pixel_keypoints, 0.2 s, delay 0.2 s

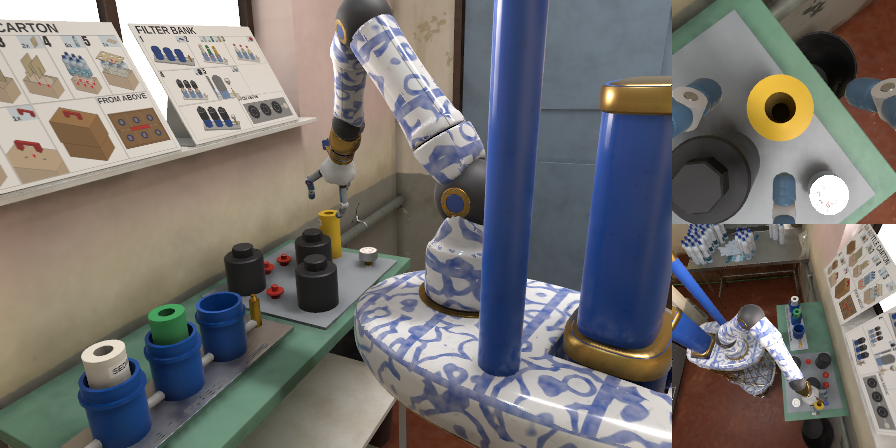R -11 -66 1316, -16 64 75, 98 21 2, 88, tips 0 -52 147, 45 26 147, -45 26 147. Base. Camera 541, -5 -94 -32

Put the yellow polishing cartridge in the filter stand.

R501434516473475515514488515t500500500i501501500m500500500 B500500500
